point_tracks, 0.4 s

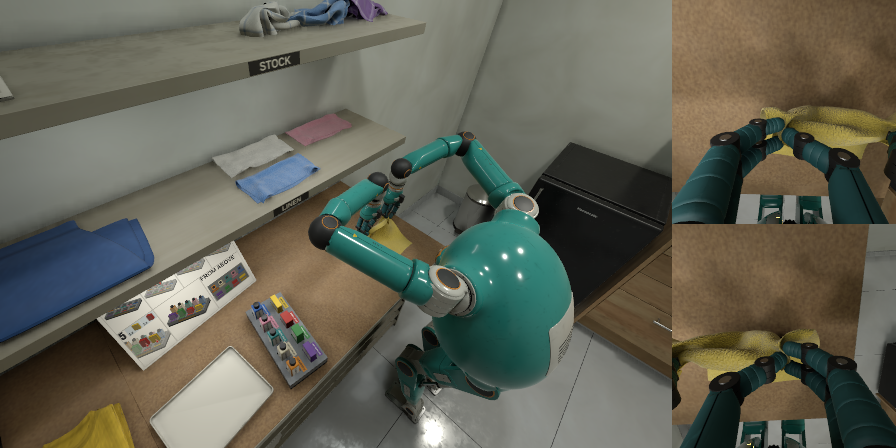R 209 -36 1228, -9 68 73, 71 -47 53, 0, tips 0 -5 143, 12 7 145, -12 7 145. L 116 25 1157, -9 68 73, 71 -47 53, 0, tips 0 6 143, 12 -8 145, -12 -7 145. Base. Camera 949, 5 -71 -70
0: (392.8, 192.0, 1.141)
1: (384.6, 215.3, 1.223)
2: (387.6, 213.1, 1.233)
3: (0.000, -0.005, 0.143)
4: (0.012, 0.007, 0.145)
5: (-0.012, 0.007, 0.145)
10: (370.6, 206.9, 1.070)
11: (366.9, 228.1, 1.163)
12: (363.5, 230.6, 1.152)
13: (0.000, 0.006, 0.143)
14: (0.012, -0.008, 0.145)
15: (-0.012, -0.007, 0.145)
base: (0.000, 0.000, 0.000)

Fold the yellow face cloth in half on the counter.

0: (386.2, 193.1, 1.170)
1: (377.6, 215.0, 1.255)
2: (380.6, 212.9, 1.265)
3: (0.000, 0.010, 0.135)
4: (0.012, -0.006, 0.139)
5: (-0.012, -0.006, 0.139)
10: (363.7, 207.7, 1.100)
11: (359.8, 227.6, 1.195)
12: (356.4, 230.0, 1.185)
13: (0.000, -0.009, 0.135)
14: (0.012, 0.005, 0.140)
15: (-0.012, 0.005, 0.139)
